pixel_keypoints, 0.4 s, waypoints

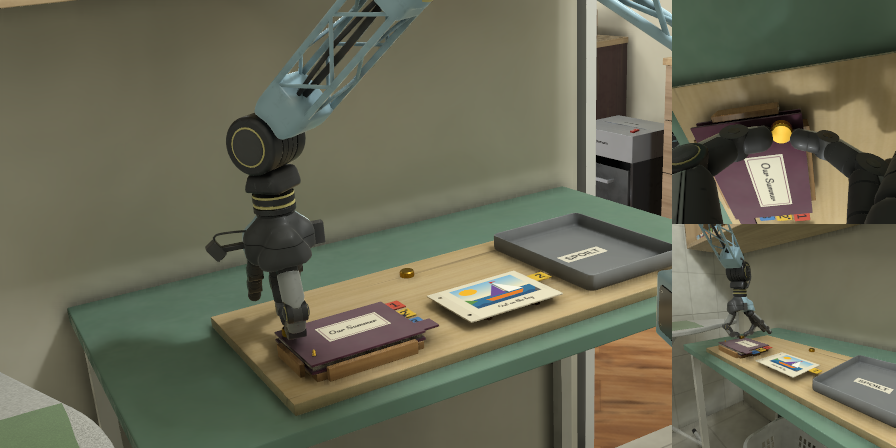R -66 149 1238, 10 95 31, -26 -28 93, 17, tips 0 -24 158, 30 124 158, 0 17 160, -30 124 157. Camera 574, -9 -95 -31

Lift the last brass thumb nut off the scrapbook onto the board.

R442538499458655508445652489t500506497i500499500m500489494r500500500
